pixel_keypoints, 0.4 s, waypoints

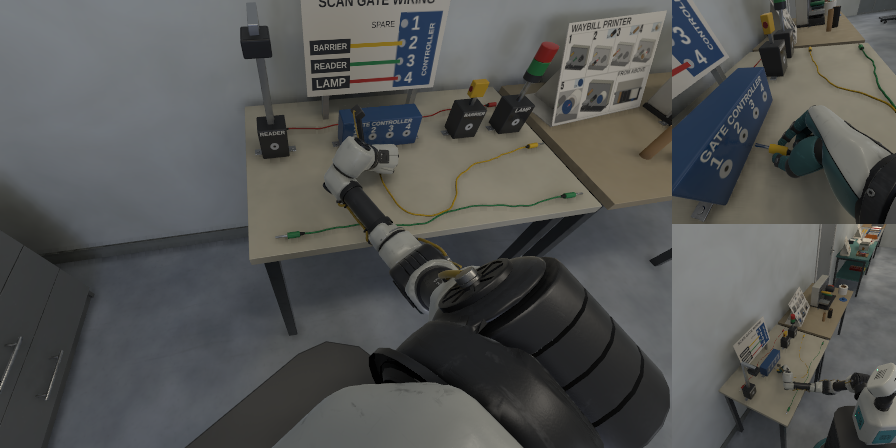R 119 -201 867, -12 -14 98, 99 -7 11, 5, tips 15 30 124, 16 57 126, 7 43 70, -10 40 62, -21 40 56. Base. Head -40 52. Camera 612, 3 -58 -81

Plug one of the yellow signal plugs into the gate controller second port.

R565389478540396474545396476t500506499i501494498m500500498r499501498l500501498 B500500500 E500500
